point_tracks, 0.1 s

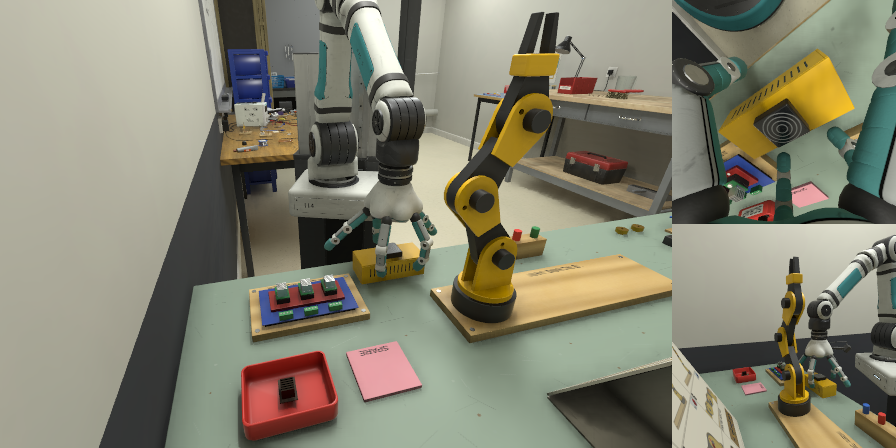R 105 57 665, 1 90 44, 26 42 -87, 108, tips 0 -66 147, 112 -37 129, 35 48 147, -36 49 147, -113 -37 129. Base. Camera 1188, -1 -90 -44
0: (392.6, 194.9, 0.612)
1: (376.6, 237.1, 0.720)
2: (402.7, 269.8, 0.609)
3: (0.000, -0.066, 0.147)
4: (0.112, -0.037, 0.129)
5: (0.035, 0.048, 0.147)
6: (-0.036, 0.049, 0.147)
7: (-0.113, -0.037, 0.129)
base: (0.000, 0.000, 0.000)

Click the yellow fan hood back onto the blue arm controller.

0: (392.1, 199.3, 0.616)
1: (377.6, 242.4, 0.718)
2: (400.4, 271.5, 0.619)
3: (0.000, -0.058, 0.147)
5: (0.032, 0.044, 0.147)
6: (-0.029, 0.040, 0.147)
